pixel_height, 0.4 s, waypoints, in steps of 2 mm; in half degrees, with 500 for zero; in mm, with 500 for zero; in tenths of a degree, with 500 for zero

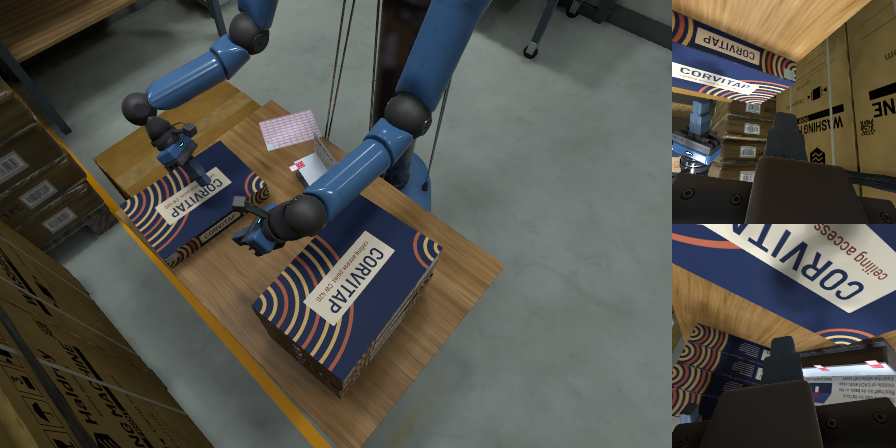R -352 891 648, 50 80 -34, 14 31 94, 0. L -217 811 436, -69 70 17, -34 -11 -93, 0. Base. Camera 1694, -1 86 50, 100 1 0

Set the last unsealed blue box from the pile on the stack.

R180167389492459532500 L229229408531454493500 B500500500
